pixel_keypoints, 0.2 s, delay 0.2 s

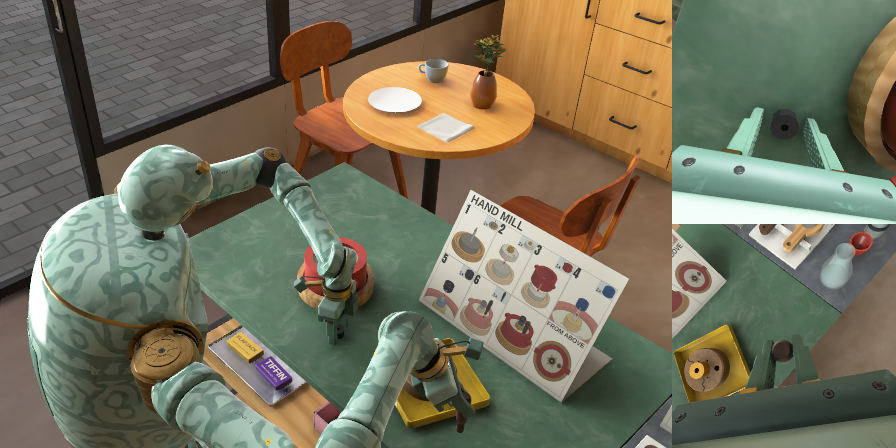R 225 312 1322, 55 64 53, 9 59 -80, 21. L 5 248 1765, 1 79 61, 40 -56 72, 50. Base. Camera 2034, 0 -80 -60

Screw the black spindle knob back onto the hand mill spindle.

R594710500626759494629772506 L500601500504651491499664508 B500500500
